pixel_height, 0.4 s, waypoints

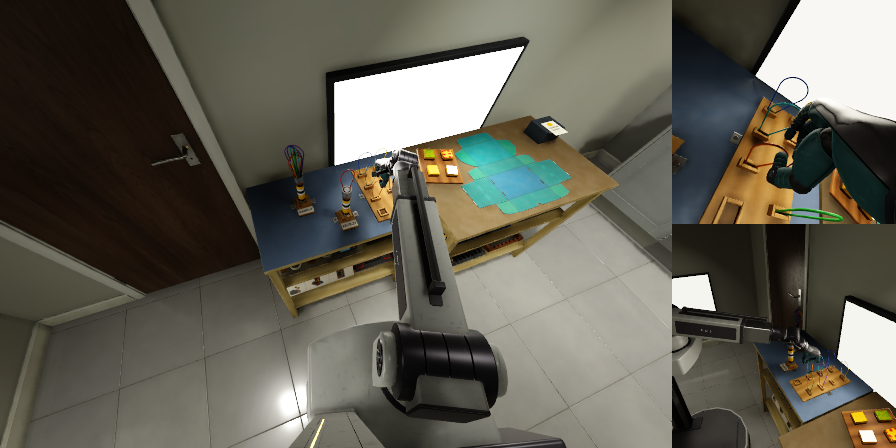R 177 765 711, 0 100 0, -20 0 98, 7, tips 18 30 104, 18 66 105, 6 37 87, -9 31 78, -18 32 70. Base. Camera 892, 0 84 55, 100 0 0

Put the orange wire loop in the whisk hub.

R378181118499501500493t500504500i500493499m500500500r500500499l500500500 B500500500
